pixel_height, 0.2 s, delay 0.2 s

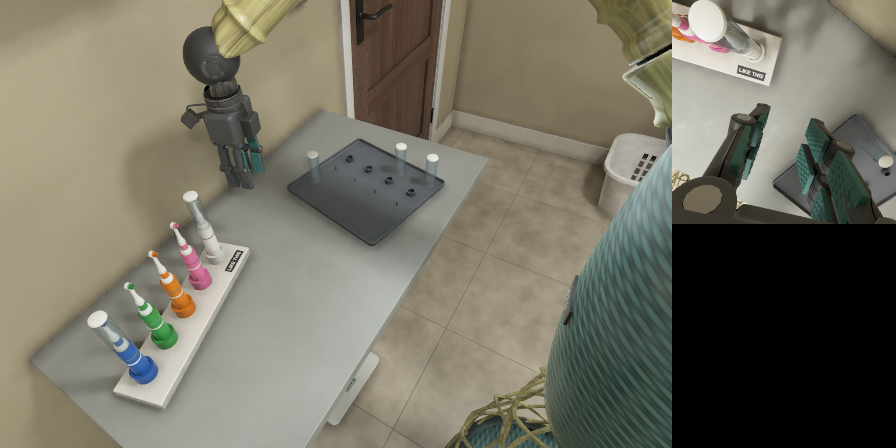R -216 514 646, 0 100 0, 28 0 96, 41. Base. Camera 724, -5 72 69, 100 7 0

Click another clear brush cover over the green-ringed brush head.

R275149191501500500500 B500500500
